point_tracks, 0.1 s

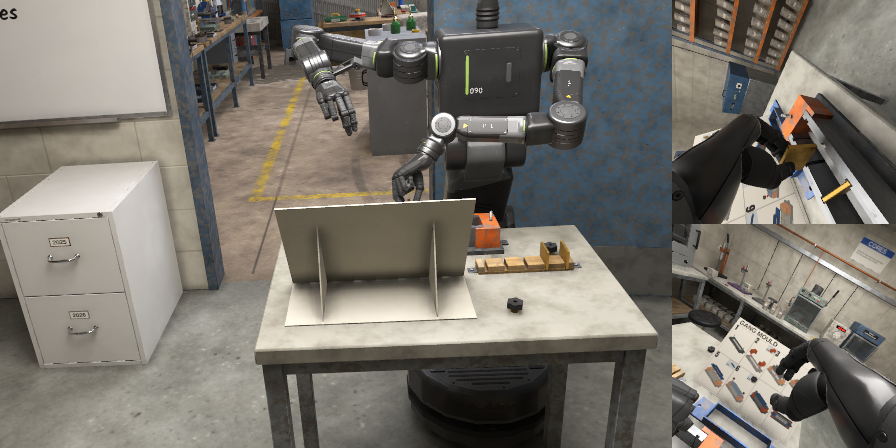R 34 -236 1576, 31 95 0, 9 -3 -100, 27, tips 14 26 125, 23 68 126, 6 67 125, -10 40 66, -21 39 59. L 194 -45 1669, 8 99 -8, 99 -9 -8, 1, tips 15 -37 124, 23 -54 125, 6 -53 126, -10 -43 56, -22 -42 50. Base. Camera 765, -7 -91 -40
0: (333.8, 81.2, 1.576)
1: (347.8, 129.0, 1.599)
2: (349.9, 125.7, 1.553)
3: (0.014, 0.026, 0.125)
4: (0.023, 0.068, 0.126)
5: (0.006, 0.067, 0.125)
6: (-0.010, 0.040, 0.066)
7: (-0.021, 0.039, 0.059)
10: (404.9, 160.7, 1.679)
11: (413.1, 205.6, 1.668)
12: (405.0, 206.3, 1.670)
13: (0.015, -0.037, 0.124)
14: (0.023, -0.054, 0.125)
15: (0.006, -0.053, 0.126)
16: (-0.010, -0.043, 0.056)
17: (-0.022, -0.042, 0.050)
base: (0.000, 0.000, 0.000)

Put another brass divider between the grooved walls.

0: (333.8, 81.1, 1.576)
1: (347.8, 129.0, 1.599)
2: (350.0, 125.6, 1.552)
3: (0.015, 0.026, 0.125)
4: (0.023, 0.068, 0.125)
5: (0.005, 0.067, 0.126)
6: (-0.010, 0.040, 0.065)
10: (405.9, 160.9, 1.678)
11: (412.8, 206.0, 1.668)
12: (405.1, 206.5, 1.670)
13: (0.016, -0.053, 0.119)
14: (0.022, -0.047, 0.123)
15: (0.006, -0.044, 0.122)
16: (-0.011, -0.043, 0.056)
17: (-0.021, -0.041, 0.051)
